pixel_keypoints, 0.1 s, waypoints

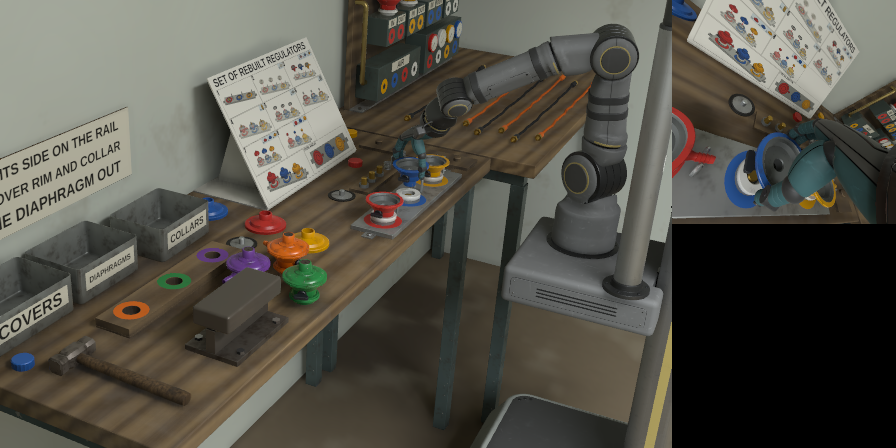R 160 -120 2075, -4 90 42, -55 -37 74, 65, tips 13 1 104, 20 81 105, 5 77 106. Base. Camera 850, 4 -90 -42

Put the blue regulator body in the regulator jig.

R577339500583426503563409498t501520500i499487501m500496500 B500499500
